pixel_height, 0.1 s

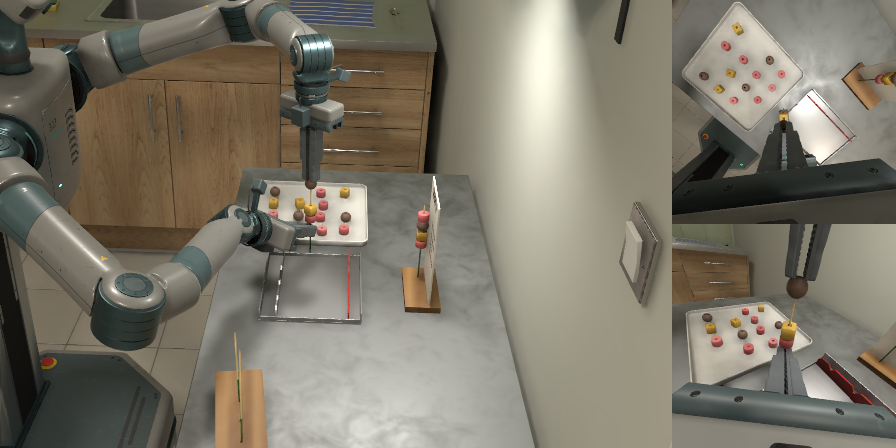R -29 944 1545, 56 43 70, 78 -1 -62, 2. L -27 812 1549, 1 100 -1, 79 -1 -61, 8. Base. Camera 1005, 2 51 86, 100 -3 0

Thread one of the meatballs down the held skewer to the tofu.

R308230059499500501498 L310185164501500501501 B500500500
